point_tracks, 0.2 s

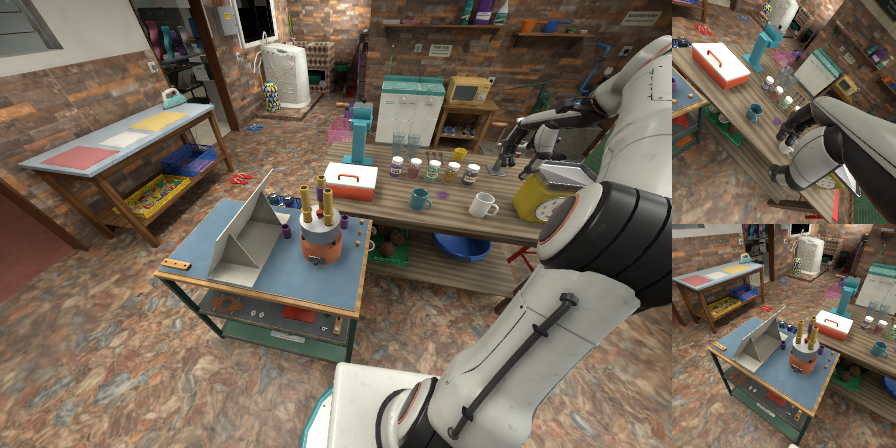R 528 -167 654, 3 72 70, -4 -70 72, 49, tips 21 31 177, 34 101 178, 9 102 178, -14 57 93, -30 55 85. Base. Camera 790, 0 -71 -71
0: (541.1, 123.7, 0.570)
1: (523.3, 172.1, 0.629)
2: (508.8, 160.0, 0.678)
3: (0.021, 0.031, 0.177)
4: (0.034, 0.101, 0.178)
5: (0.009, 0.102, 0.178)
6: (-0.014, 0.057, 0.093)
7: (-0.030, 0.055, 0.085)
base: (0.000, 0.000, 0.000)

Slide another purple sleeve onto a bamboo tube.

0: (541.2, 123.7, 0.570)
1: (523.4, 172.2, 0.629)
2: (508.8, 160.0, 0.679)
4: (0.034, 0.100, 0.178)
6: (-0.014, 0.057, 0.094)
7: (-0.030, 0.055, 0.084)
base: (0.008, -0.028, 0.070)
